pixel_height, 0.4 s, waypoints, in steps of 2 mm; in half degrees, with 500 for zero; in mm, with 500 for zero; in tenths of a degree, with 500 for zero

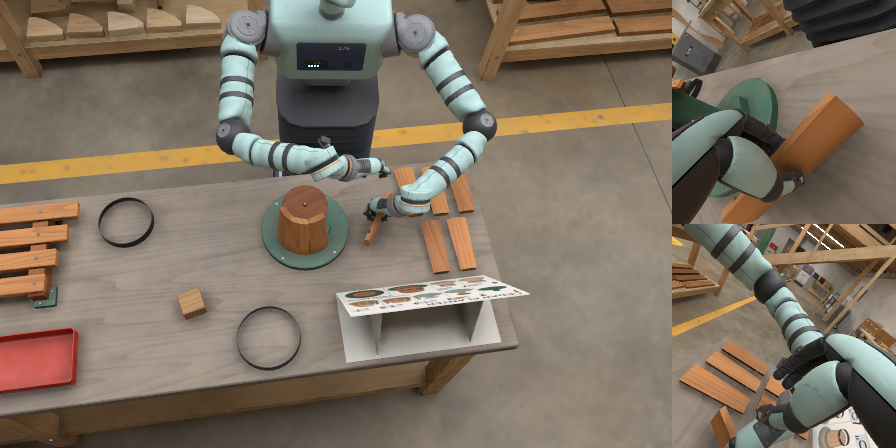R 152 1320 811, 20 95 25, 97 -23 8, 29, tips 13 18 105, 18 60 106, 4 60 105. L 191 1515 783, 8 99 -6, 92 -10 -38, 12, tips 13 -30 103, 18 -53 105, 3 -54 105. Base. Camera 2381, 4 89 45, 100 -4 0

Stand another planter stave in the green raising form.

R370184527520527504499t500500499i500500500m500499500 L380212449481507516488t501488496i500509497m500505498 B500500500
